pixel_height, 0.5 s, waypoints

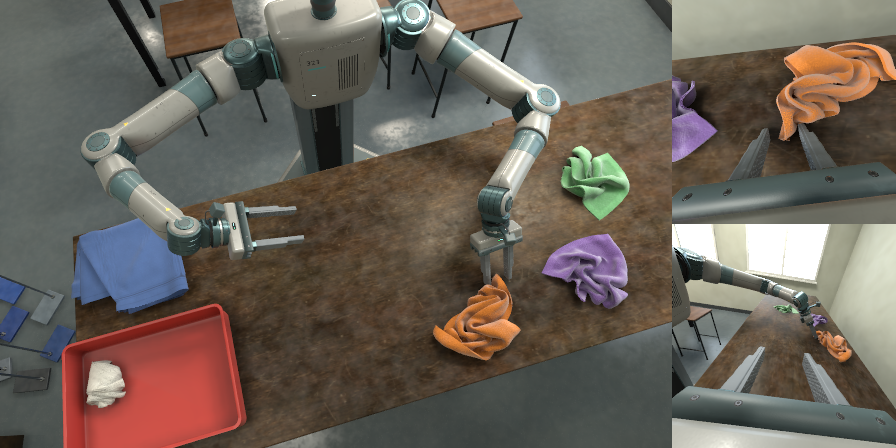R -140 974 428, 89 38 25, 27 0 -96, 70. L 417 1217 361, 19 82 -54, -94 0 -34, 53. Base. Camera 1238, -4 91 40, 100 4 0

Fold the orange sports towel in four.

R293224264 L498276023499500500456 B500500500
